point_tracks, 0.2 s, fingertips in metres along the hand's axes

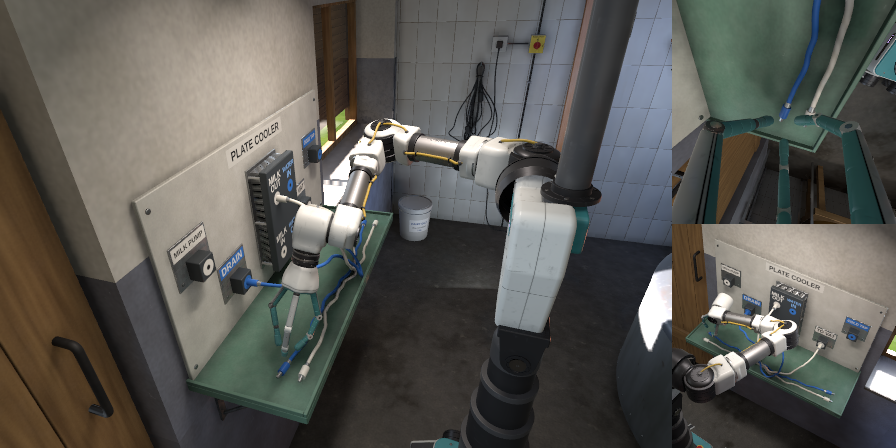R -111 280 937, -21 96 20, 81 29 -52, 37, tips 0 -25 199, 21 12 199, -21 12 200. Base. Camera 782, -4 -86 -50
0: (296.4, 297.0, 0.913)
1: (277.4, 339.8, 0.952)
2: (295.8, 350.6, 0.923)
3 thumb: (0.000, -0.025, 0.199)
4 index: (0.021, 0.012, 0.199)
5 middle: (-0.021, 0.012, 0.200)
base: (0.000, 0.000, 0.000)

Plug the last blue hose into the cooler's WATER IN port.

0: (296.3, 296.9, 0.913)
1: (279.4, 341.0, 0.948)
2: (293.6, 349.3, 0.926)
3 thumb: (0.000, -0.029, 0.199)
4 index: (0.008, 0.005, 0.200)
5 middle: (-0.013, 0.007, 0.200)
